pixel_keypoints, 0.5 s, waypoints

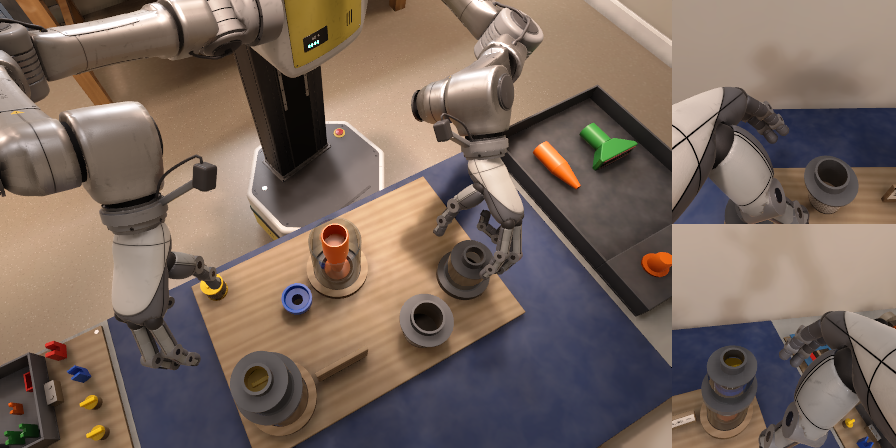R -170 118 534, 31 51 80, -26 86 -44, 81, tips 11 3 134, 25 100 135, 7 100 135, -11 43 72. L 202 40 671, -35 75 57, -69 -61 38, 81, tips 11 -2 134, 26 -100 135, 7 -100 135, -11 -44 71. Camera 1626, -3 -46 -88

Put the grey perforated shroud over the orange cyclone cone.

R300579501379585499348693503t500501500i500500500r500500500 L639548478584576514626645516t500500500i500500500m500500500r501500500
